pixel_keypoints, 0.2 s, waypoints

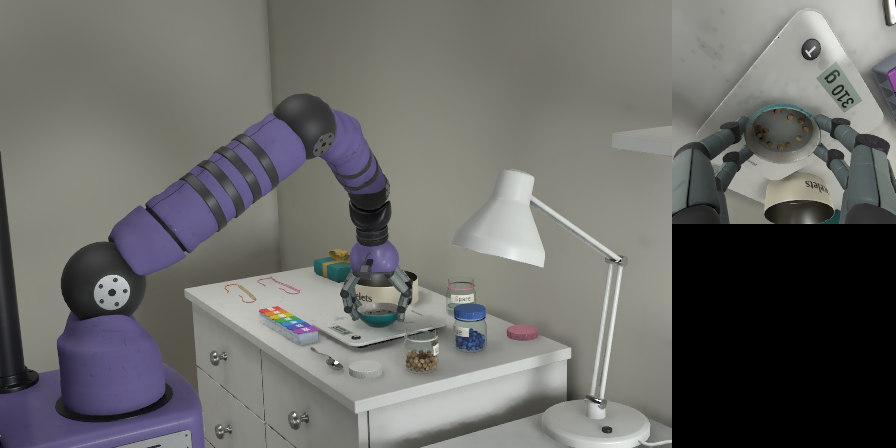R 81 164 1868, 9 91 42, -98 -1 22, 70, tips 18 -45 147, 18 41 146, -18 41 146, -18 -44 146. Camera 1426, -4 -98 -21

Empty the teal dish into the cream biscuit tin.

R535543500559627501520625500t500503500i500492500m500492499r500510500
